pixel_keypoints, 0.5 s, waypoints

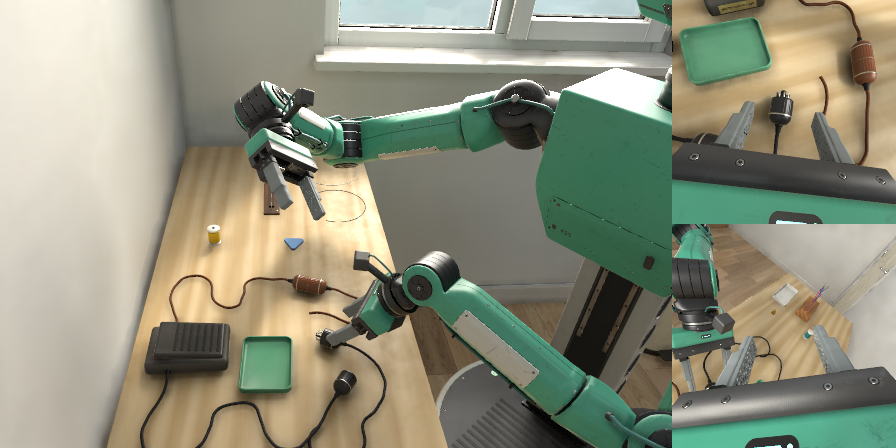R -52 -28 814, 36 80 -48, -60 -20 -78, 66. L 12 178 961, -65 45 62, 38 -51 77, 66. Camera 756, 5 -82 -57

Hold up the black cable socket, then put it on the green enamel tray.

R434420459483517503462515485 L543635529507646526489693528
